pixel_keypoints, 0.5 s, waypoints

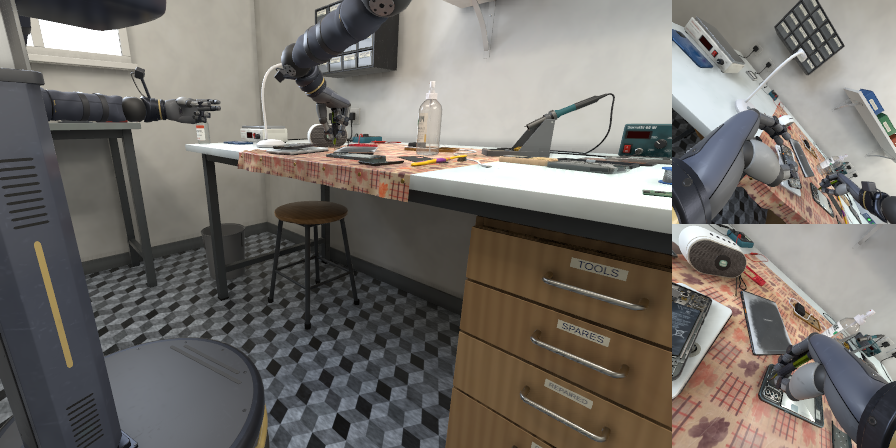R -6 -247 951, 11 91 40, 72 -35 60, 3, tips 15 38 124, 24 57 125, 6 55 124, -10 43 56, -22 41 51. L -383 -367 1048, 97 7 -23, -24 28 -93, 35, tips 15 -22 124, 24 -72 125, 6 -72 125, -10 -40 66, -22 -39 59. Base. Camera 856, 0 -96 -29

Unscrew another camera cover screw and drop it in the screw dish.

R495304498497372502500371499t502516494i499490497m501496498r500500500l501499501 L342322501371321505381322497t500500500i500500500m500500500r500500500l500500499 B500500500
